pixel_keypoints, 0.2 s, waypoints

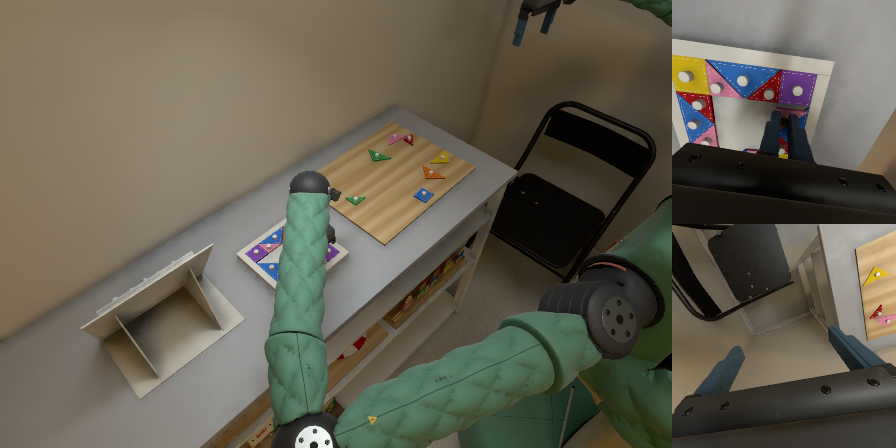R 552 -535 1276, 1 66 75, -81 44 -38, 110. L -53 70 1098, 1 66 75, 64 57 -51, 11. Camera 912, -1 -66 -75

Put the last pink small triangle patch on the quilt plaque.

R707152500707208500678227500 L476491501481545502476537499
